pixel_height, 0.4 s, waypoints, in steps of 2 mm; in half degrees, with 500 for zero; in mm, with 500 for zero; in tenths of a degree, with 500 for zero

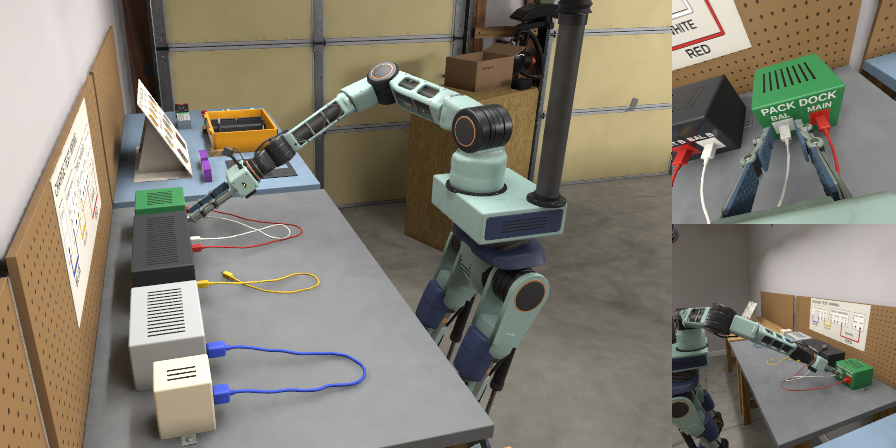R -379 669 1595, -81 54 -22, -27 -1 96, 38. Base. Camera 1590, 0 40 91, 100 0 0

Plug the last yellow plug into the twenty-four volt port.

R199204470500500499491 B500500500
